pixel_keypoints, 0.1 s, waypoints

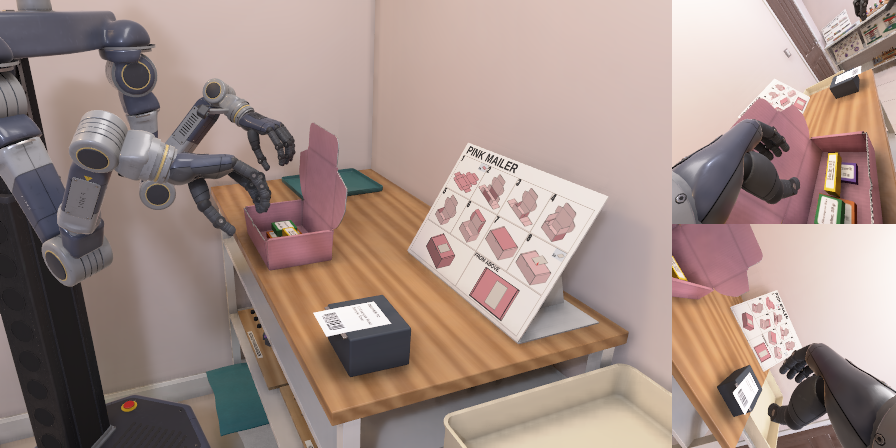R -147 -13 855, 56 81 18, 70 -57 42, 47, tips 15 16 124, 21 78 126, 4 78 126, -13 78 122, -28 81 109. L -153 -153 1322, 32 93 17, -78 16 61, 41, tips 15 -19 125, 21 -74 126, 4 -74 125, -13 -75 122, -28 -77 110. Base. Camera 1419, 0 -93 -38

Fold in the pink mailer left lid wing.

R363394502393503502422470500t500500500i500500500m500500500l500500500 L421337501428412503448403499t500501500i500499500m500501500r500500500l500500500 B500493515
